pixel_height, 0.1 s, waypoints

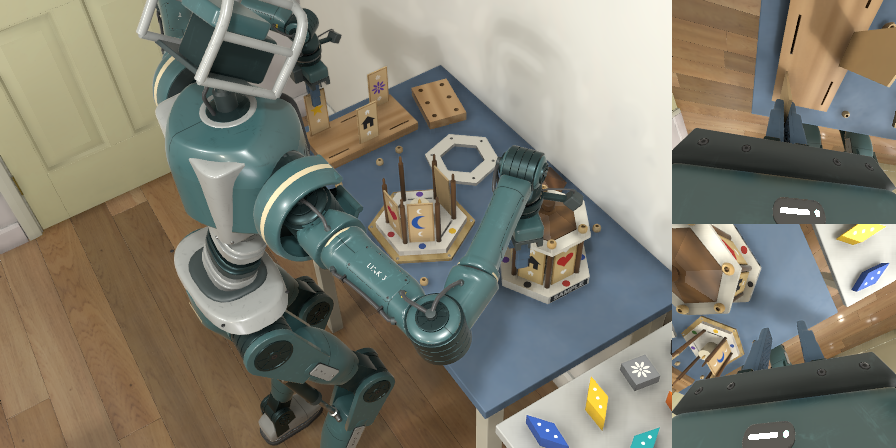R 183 1171 947, 0 100 0, 14 0 -99, 36. L -204 1286 1550, 0 100 0, 48 0 -88, 4. Base. Camera 1413, -9 74 66, 99 12 0

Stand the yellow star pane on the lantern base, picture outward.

R517251243500500500500 L312080186501500499496 B500500500
